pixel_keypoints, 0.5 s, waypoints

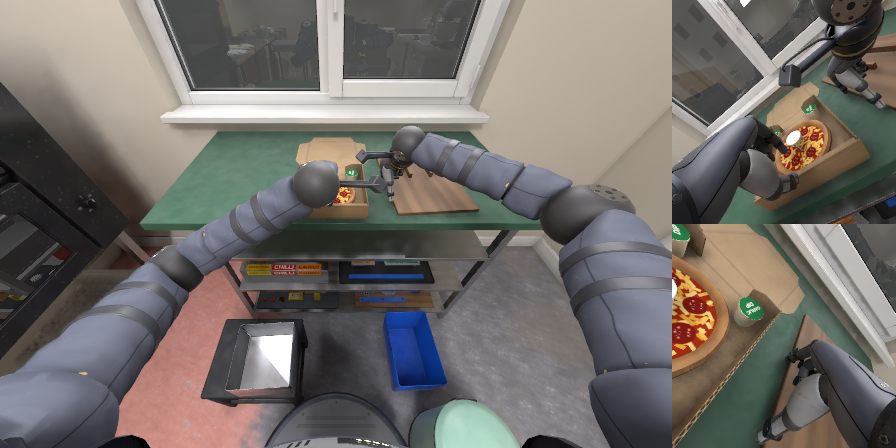R 162 -116 708, 12 69 72, -7 -72 70, 70, tips 17 -13 123, 17 101 125, 6 44 74, -10 40 66, -22 39 60. L -16 -76 570, 0 41 91, 0 91 -41, 17, tips 15 -24 125, 15 -70 125, 6 -44 74, -10 -40 66, -22 -39 60. Base. Head 0 46. Camera 443, 0 -70 -72

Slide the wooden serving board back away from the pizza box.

R569383545573447536565421541t497501500i498507497m500500500r500500500l501500500 L491408501493464501493445501t500500499i500500500m500500500r500500500l500500500 B500500500
